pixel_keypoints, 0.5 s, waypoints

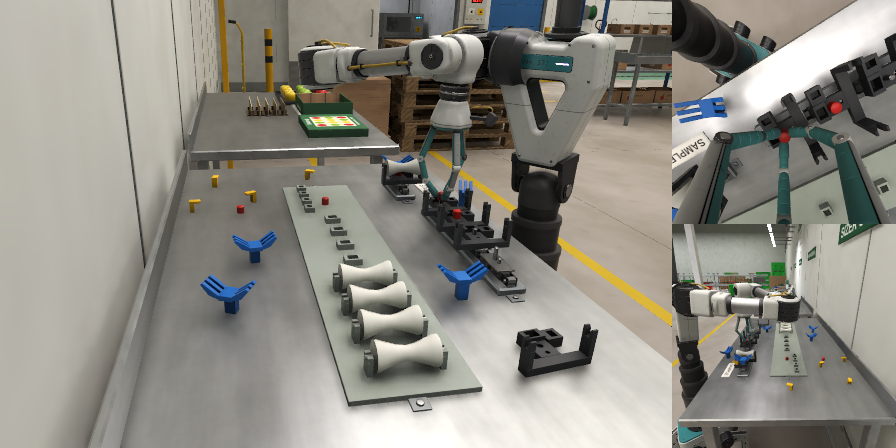R 233 -68 1188, -4 93 37, -76 21 -62, 12, tips 0 -12 199, 12 7 199, -10 6 200. Base. Camera 438, 2 -93 -37

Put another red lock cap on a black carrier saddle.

R611377504607455500602458506t500508498i490494496m510495497 B500500500
